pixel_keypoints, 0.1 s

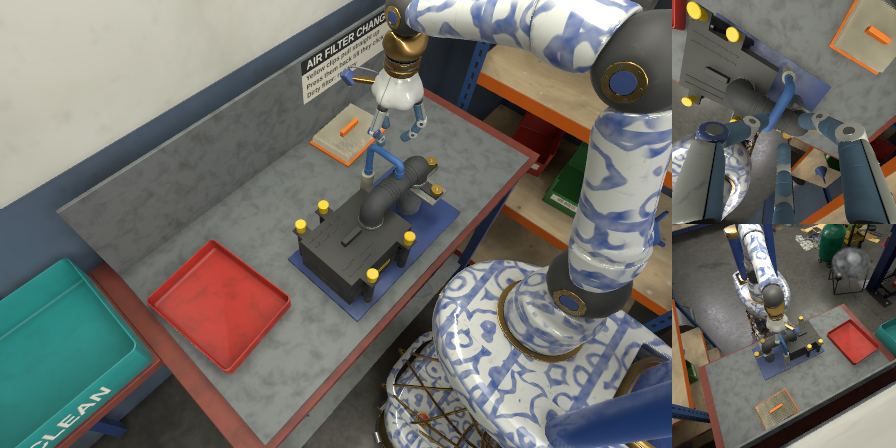R 109 -182 824, 0 54 84, 68 -61 39, 39, tips 0 -28 146, 24 13 147, -24 13 147. Base. Camera 1725, 1 -53 -85

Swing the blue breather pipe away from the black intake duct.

R561294507542380505563355508t500500500i500500500m500500500 B500500500
